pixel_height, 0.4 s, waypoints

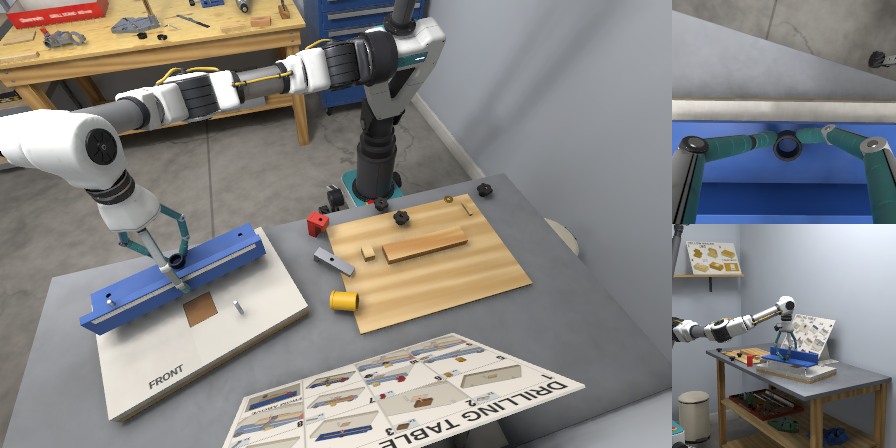R -341 551 334, 1 100 0, 100 -1 4, 59, tips 0 -14 199, 17 11 199, -63 38 200. Base. Camera 654, -2 79 61, 100 2 0

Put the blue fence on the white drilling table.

R173260098500499499485t500520493i462485482m538480498 B500500500
